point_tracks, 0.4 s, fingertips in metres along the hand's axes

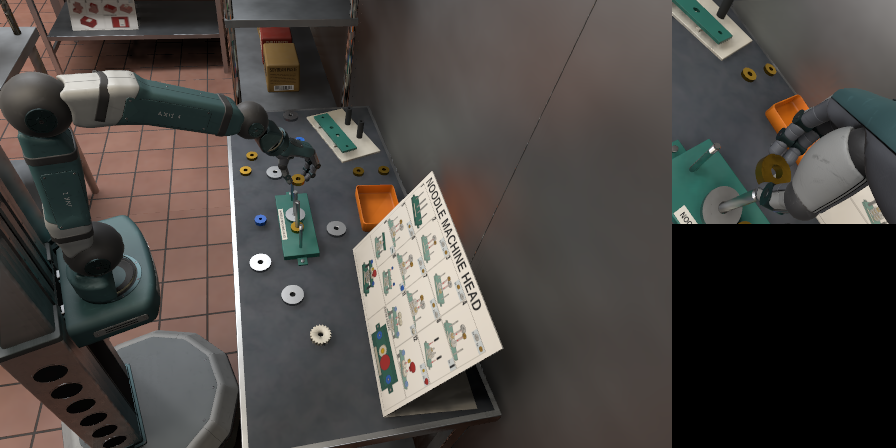R -95 -117 1102, -6 67 74, 88 -31 36, 26, tips 15 26 124, 23 67 125, 7 68 125. Base. Camera 883, 7 -68 -73
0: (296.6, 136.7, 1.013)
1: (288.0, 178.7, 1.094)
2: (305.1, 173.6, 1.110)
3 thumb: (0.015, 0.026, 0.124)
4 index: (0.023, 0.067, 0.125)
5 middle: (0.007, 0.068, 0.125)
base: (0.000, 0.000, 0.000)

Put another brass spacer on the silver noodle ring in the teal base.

0: (294.6, 144.3, 1.015)
1: (288.6, 185.0, 1.097)
2: (300.3, 181.7, 1.108)
3 thumb: (0.017, 0.040, 0.121)
4 index: (0.022, 0.060, 0.123)
5 middle: (0.006, 0.062, 0.123)
